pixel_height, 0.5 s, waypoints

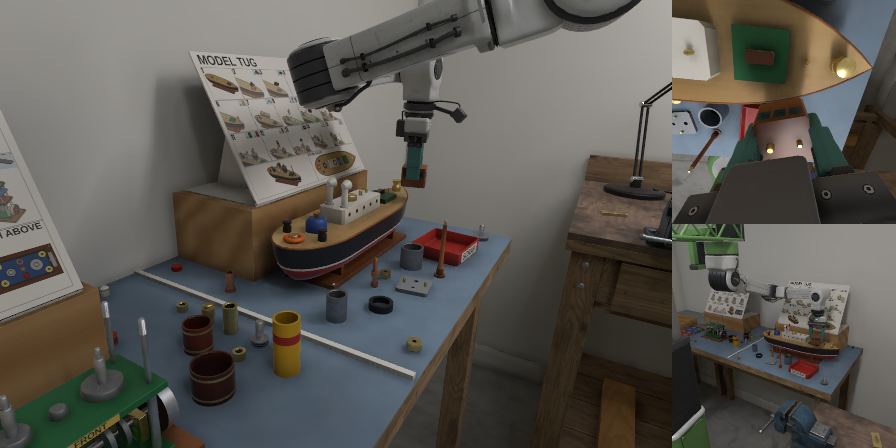R 185 207 999, 0 100 1, 25 -1 97, 51. Base. Camera 376, 1 32 95, 100 -3 0

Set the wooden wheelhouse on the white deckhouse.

R371166188500528501493 B500500500
